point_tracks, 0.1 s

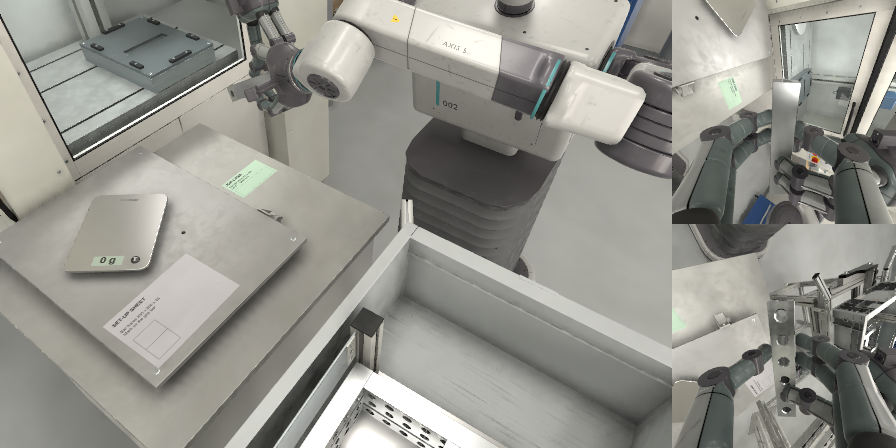R -99 -267 827, 32 88 35, 56 12 -82, 23, tips 0 -20 146, 12 20 147, -12 19 147. L -128 -236 801, -55 -14 83, -32 -87 -36, 17, tips 0 17 144, 12 -17 146, -12 -18 146. Camera 1529, 0 -68 -73
0: (251.1, -4.5, 0.785)
1: (271.8, 70.0, 0.844)
2: (283.2, 66.6, 0.810)
3: (0.000, -0.020, 0.146)
4: (0.012, 0.020, 0.147)
5: (-0.012, 0.019, 0.147)
10: (292.5, 73.5, 0.702)
11: (254.3, 70.8, 0.795)
12: (262.7, 92.7, 0.808)
13: (0.000, 0.017, 0.144)
14: (0.012, -0.017, 0.146)
15: (-0.012, -0.018, 0.146)

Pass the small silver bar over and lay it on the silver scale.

0: (251.1, -4.6, 0.785)
1: (273.8, 69.4, 0.838)
2: (281.1, 67.2, 0.816)
3: (0.000, -0.013, 0.143)
4: (0.012, 0.015, 0.145)
5: (-0.012, 0.014, 0.145)
10: (292.5, 73.3, 0.702)
11: (256.0, 75.0, 0.797)
12: (261.1, 88.2, 0.805)
13: (0.000, -0.006, 0.133)
14: (0.012, 0.002, 0.138)
15: (-0.012, 0.002, 0.138)
